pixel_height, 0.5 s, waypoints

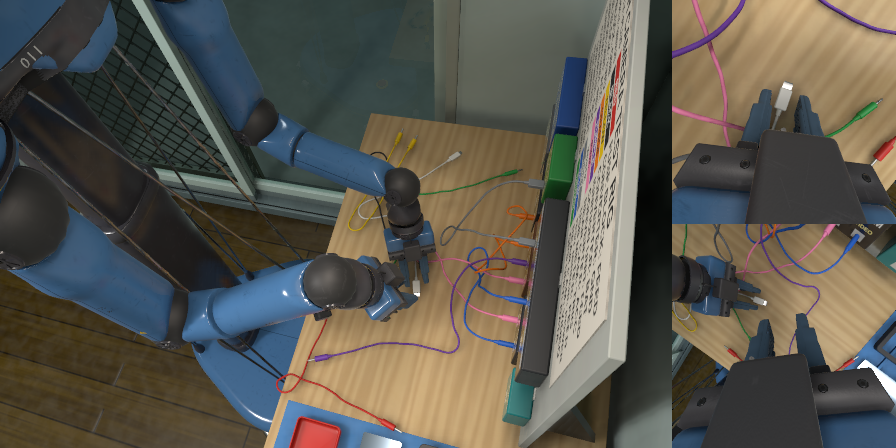R -32 918 353, 42 88 24, 49 0 -87, 28. L -10 1115 462, 6 88 -46, -99 0 -14, 29. Base. Camera 1156, -14 87 47, 99 16 0

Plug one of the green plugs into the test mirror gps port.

R330310197500500499500 L412209123503445502500 B500500500
